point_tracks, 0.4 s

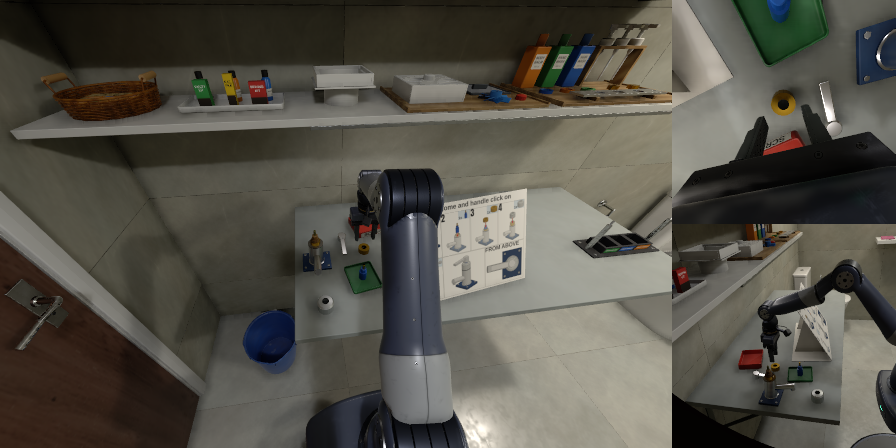R 104 44 861, 0 77 64, -99 9 -11, 49. Base. Head -12 40. Camera 667, 0 -76 -65
0: (366.7, 208.5, 0.784)
1: (373.2, 234.5, 0.865)
2: (354.5, 236.3, 0.857)
base: (0.000, 0.000, 0.000)
head: (-0.210, 0.705)

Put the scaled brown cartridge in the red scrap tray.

0: (358.7, 189.7, 0.712)
1: (364.7, 217.6, 0.802)
2: (346.1, 220.1, 0.791)
head: (-0.212, 0.705)
